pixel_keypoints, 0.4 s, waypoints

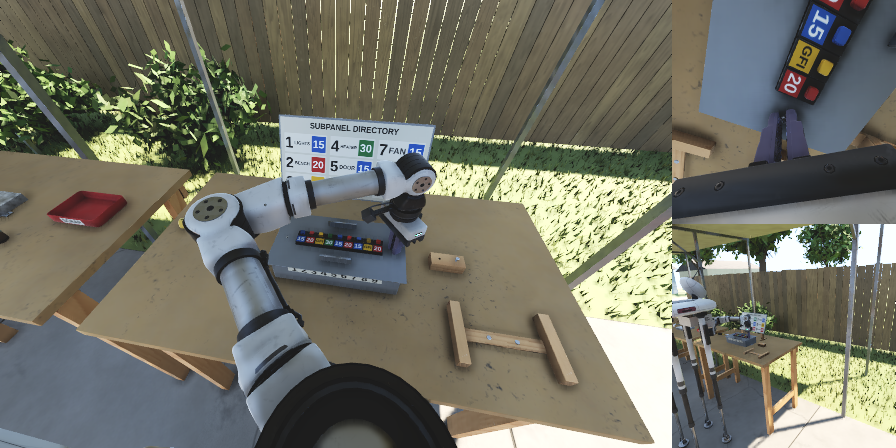R 151 60 632, 0 70 72, -44 -64 63, 8. Base. Head 10 46. Camera 585, 0 -70 -72

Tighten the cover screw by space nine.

R566483498562542491553525506 B500500500
